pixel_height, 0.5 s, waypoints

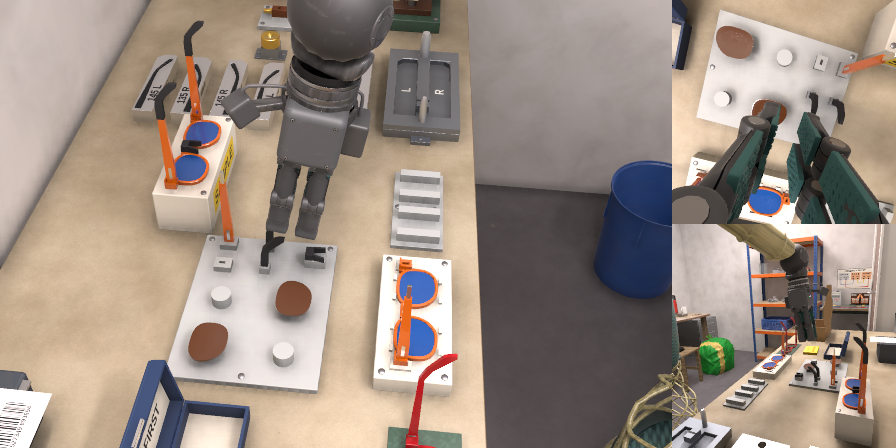R -30 543 594, -17 99 1, 11 1 99, 19. Camera 684, 1 69 73, 100 -2 0

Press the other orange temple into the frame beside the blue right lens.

R229149156500500500500
